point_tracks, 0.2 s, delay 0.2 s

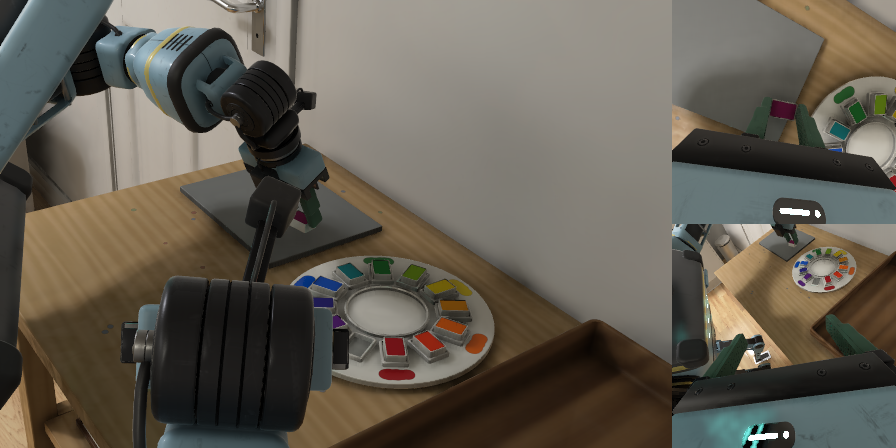R -70 85 616, -10 11 99, 99 3 10, 110. L -47 -18 1204, 22 64 73, 75 37 -55, 35. Base. Camera 1474, 6 -86 -50
0: (234.8, 347.0, 0.498)
1: (143.2, 340.7, 0.610)
2: (327.5, 343.7, 0.623)
10: (277.4, 149.2, 1.116)
11: (315.4, 217.5, 1.189)
12: (286.5, 203.3, 1.219)
base: (0.000, 0.000, 0.000)

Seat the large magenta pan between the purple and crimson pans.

0: (234.8, 347.4, 0.498)
1: (143.2, 341.0, 0.610)
2: (327.5, 344.0, 0.623)
10: (282.4, 155.6, 1.075)
11: (322.7, 231.4, 1.136)
12: (303.4, 214.4, 1.172)
